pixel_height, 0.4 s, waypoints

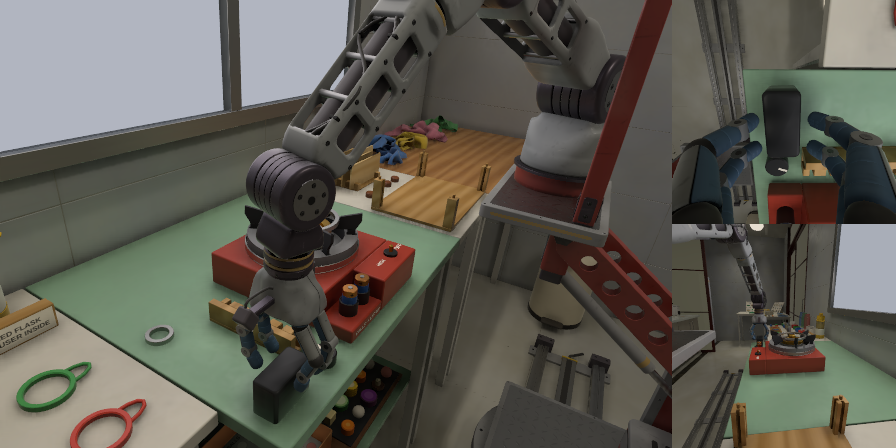R -40 427 455, 0 100 1, -87 -1 49, 54, tips 19 -35 146, 18 35 146, -18 35 147, -18 -35 147. Base. Camera 486, 3 43 90, 100 -6 0

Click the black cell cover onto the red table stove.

R285362056500500500490t500507500i500493500m500493500r500507500 B500500500
